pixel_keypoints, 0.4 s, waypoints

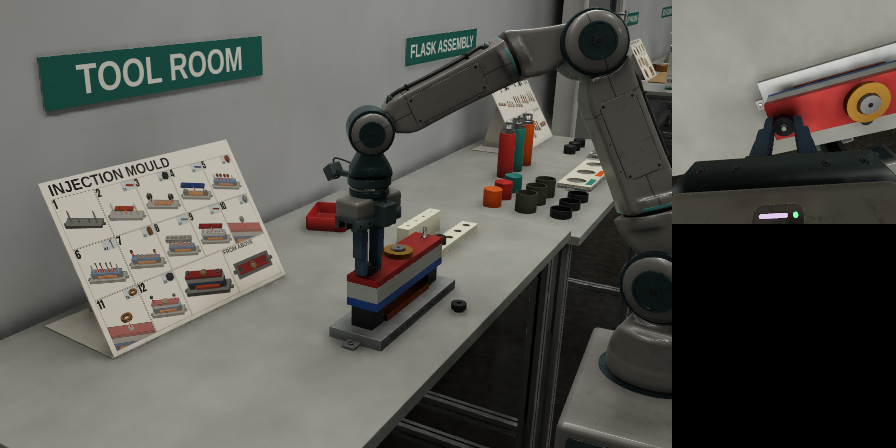R 53 67 1170, 0 95 31, 68 -23 70, 25. Base. Camera 566, 0 -95 -32

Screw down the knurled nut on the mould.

R531456500520560514541561486 B500500500
